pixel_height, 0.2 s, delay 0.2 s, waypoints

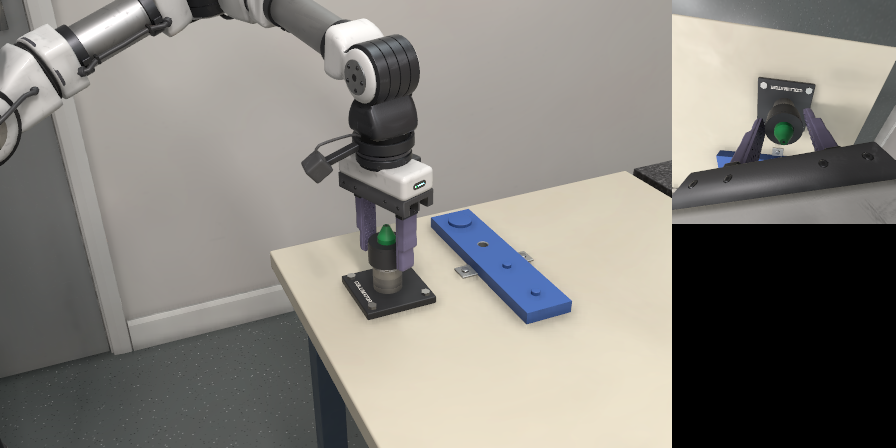R 36 477 782, 0 100 1, -64 0 77, 54. Base. Camera 541, -3 49 87, 100 5 0

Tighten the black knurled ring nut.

R385247064500416500500 B500500500
